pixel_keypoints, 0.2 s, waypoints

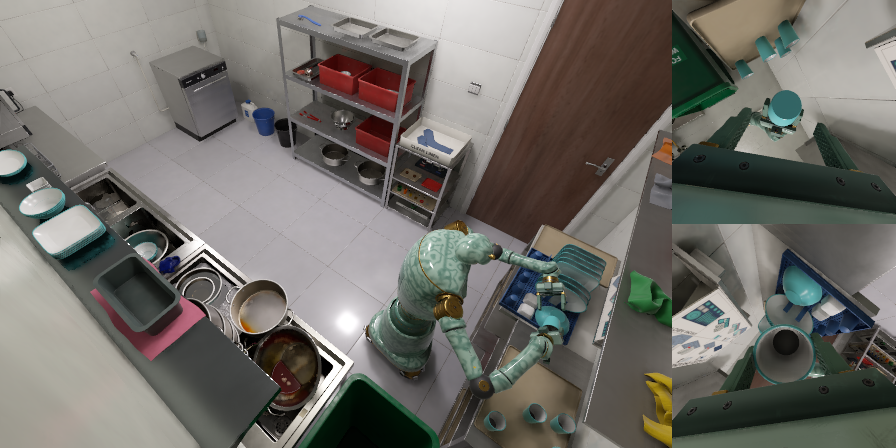R 976 485 1479, 69 -10 72, -67 30 68, 72. L 1032 401 1563, -32 79 -52, 68 -19 -71, 88. Base. Camera 2499, 1 -65 -76

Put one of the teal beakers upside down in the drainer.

R706671501722656504704658498 L712592500727622495701624494 B500500500
